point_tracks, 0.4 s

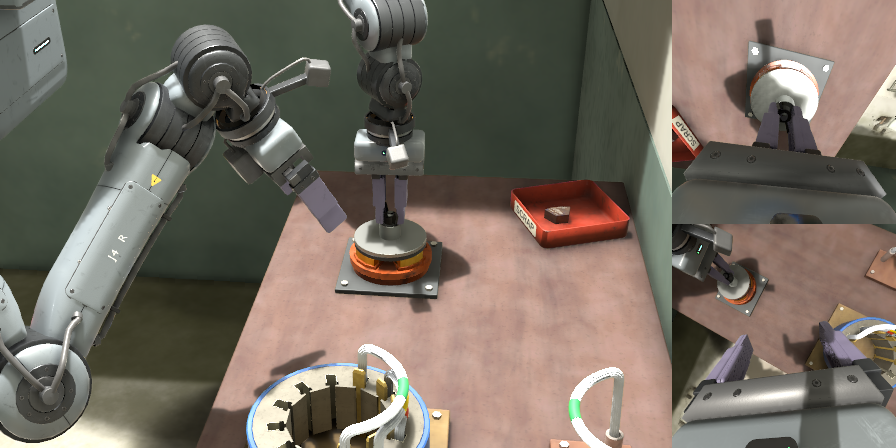R -30 -30 1042, 46 61 64, 48 43 -76, 94. L 79 -17 1310, 4 86 50, -99 -3 13, 18. Base. Camera 740, -3 -87 -50
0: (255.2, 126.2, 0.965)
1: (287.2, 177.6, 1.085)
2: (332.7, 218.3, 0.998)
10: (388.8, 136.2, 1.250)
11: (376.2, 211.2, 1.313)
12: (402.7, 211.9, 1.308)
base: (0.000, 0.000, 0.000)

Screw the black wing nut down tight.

0: (255.3, 126.0, 0.965)
1: (287.3, 177.5, 1.085)
2: (332.8, 218.2, 0.998)
10: (388.7, 136.1, 1.250)
11: (362.3, 210.3, 1.317)
12: (416.8, 212.7, 1.304)
